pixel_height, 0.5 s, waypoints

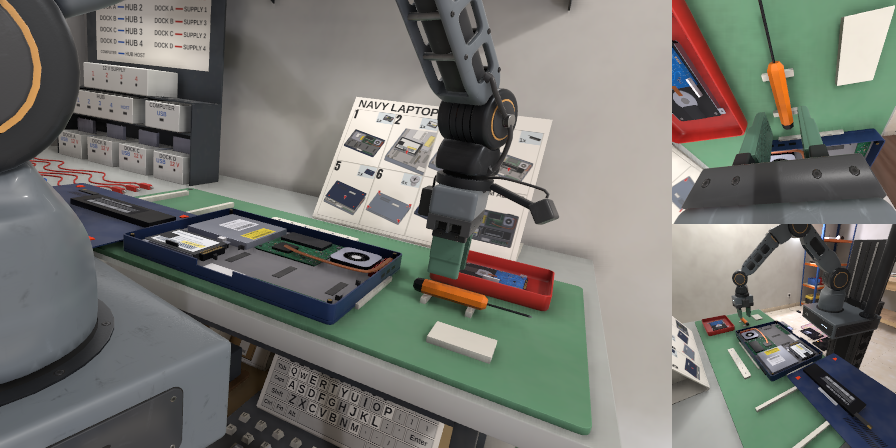R 171 190 557, 0 100 0, -46 0 -89, 34. Base. Camera 257, 3 27 96, 99 -12 0

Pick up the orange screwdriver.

R437269053500501500500 B500500500
